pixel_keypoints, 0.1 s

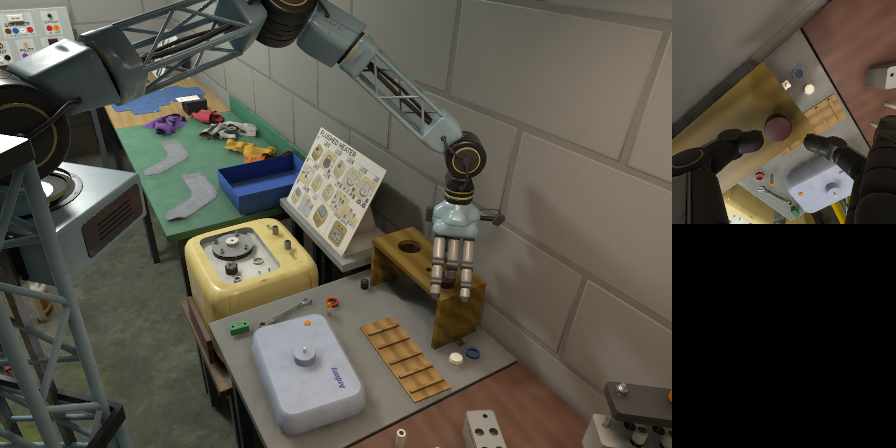R 260 106 1135, -1 90 44, -20 43 -88, 48, tips 0 -37 158, 30 122 159, 0 35 160, -30 125 157. Camera 878, 0 -85 -52

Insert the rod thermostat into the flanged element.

R616501506609560503611580508t500500500i500503497m500499500r500501500
